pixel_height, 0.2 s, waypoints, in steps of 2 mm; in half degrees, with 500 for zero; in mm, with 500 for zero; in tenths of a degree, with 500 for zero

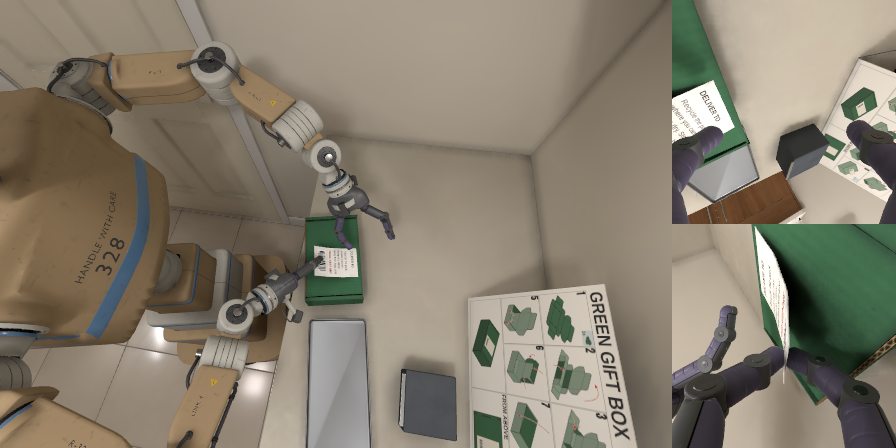R -77 719 224, 63 44 64, -56 83 -2, 0, tips 0 -6 146, 0 7 147. L 51 675 262, 43 76 -48, 88 -47 4, 92, tips 0 55 146, 0 -54 147. Base. Camera 1670, -4 91 41, 100 4 0

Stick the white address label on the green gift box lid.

R315261475500500500500t500504499i500495497 L366254480500500500501t500500500i500499500 B500500500
